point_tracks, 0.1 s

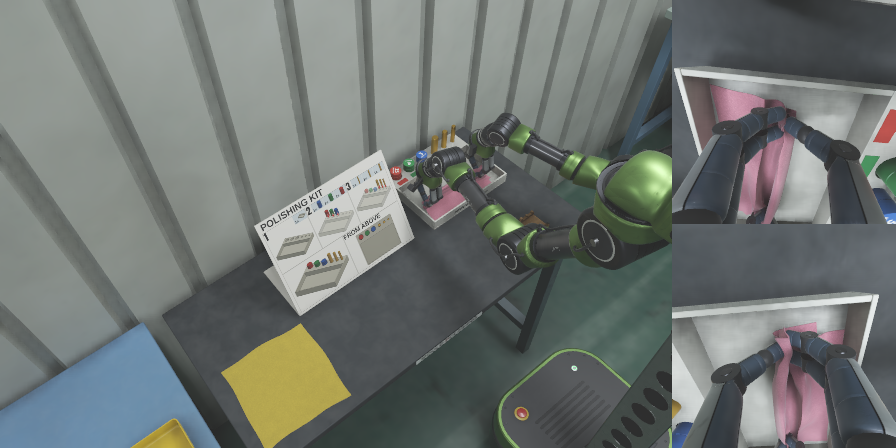R 454 -172 1916, 8 62 78, 60 59 -53, 0, tips 0 -5 143, 12 7 146, -12 7 145. L 283 -76 1857, 8 62 78, -60 -60 53, 0, tips 0 9 143, 12 -7 145, -12 -7 145. Base. Camera 2321, -8 -61 -78
0: (480.7, 142.1, 1.822)
1: (474.5, 167.5, 1.921)
2: (479.0, 170.9, 1.911)
3: (0.000, -0.005, 0.143)
4: (0.012, 0.007, 0.146)
5: (-0.012, 0.007, 0.145)
10: (427.9, 172.2, 1.763)
11: (424.0, 196.7, 1.862)
12: (428.4, 200.4, 1.852)
13: (0.000, 0.009, 0.143)
14: (0.012, -0.007, 0.145)
15: (-0.012, -0.007, 0.145)
base: (0.000, 0.000, 0.000)

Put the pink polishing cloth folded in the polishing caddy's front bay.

0: (480.3, 141.8, 1.823)
1: (474.1, 167.2, 1.922)
2: (478.7, 170.6, 1.911)
3: (0.000, 0.000, 0.140)
4: (0.012, 0.001, 0.143)
5: (-0.012, 0.003, 0.143)
10: (427.7, 172.1, 1.763)
11: (423.8, 196.6, 1.862)
12: (428.2, 200.3, 1.852)
13: (0.000, 0.002, 0.140)
14: (0.012, -0.002, 0.143)
15: (-0.012, -0.001, 0.143)
